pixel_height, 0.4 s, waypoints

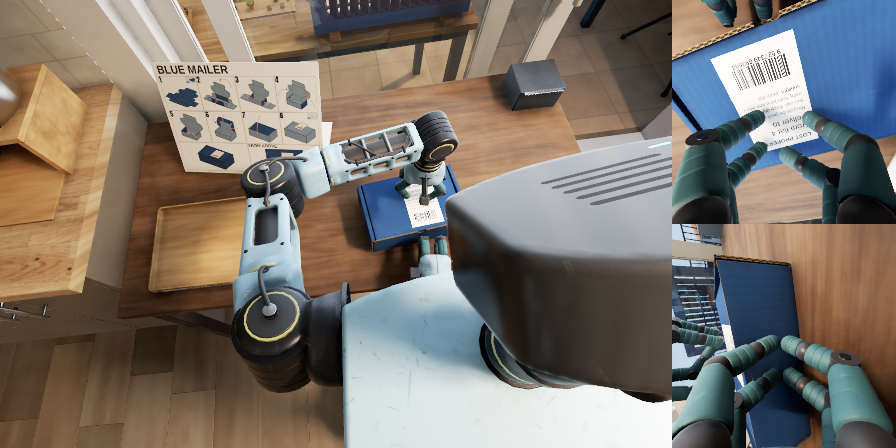R 145 818 294, 5 52 85, -3 86 -52, 0, tips 19 -11 129, 19 5 127, -19 6 127, -19 -8 128. L 122 758 414, -1 100 7, -99 -2 13, 35, tips 18 25 131, 19 -26 131, -19 -25 131, -19 3 123. Base. Camera 859, -9 91 40, 100 10 0

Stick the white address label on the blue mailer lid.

R429243041500500500516t500495502i500510504m500510504r500492503 L417184111500499500499t500500500i500501500m500500500r500522509 B500500500
